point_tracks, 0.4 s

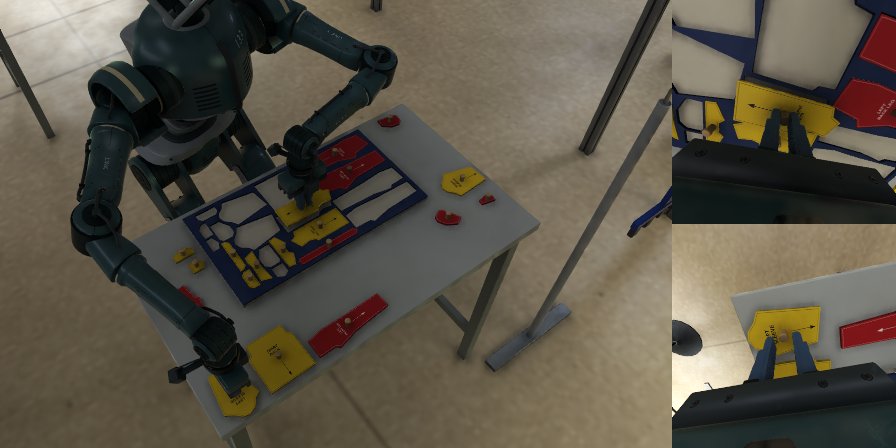R -212 324 1200, -1 60 80, -62 -63 47, 24. L -79 -53 1470, -1 60 80, 78 -50 39, 12. Base. Camera 1998, 0 -60 -80
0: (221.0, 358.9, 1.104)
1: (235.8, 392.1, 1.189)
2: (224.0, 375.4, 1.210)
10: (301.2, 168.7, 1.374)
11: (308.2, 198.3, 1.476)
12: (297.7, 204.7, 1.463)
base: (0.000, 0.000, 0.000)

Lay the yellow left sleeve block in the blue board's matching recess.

0: (221.9, 361.9, 1.114)
1: (236.5, 394.6, 1.200)
2: (224.8, 378.1, 1.221)
10: (301.4, 171.9, 1.384)
11: (306.4, 202.3, 1.484)
12: (299.9, 206.3, 1.476)
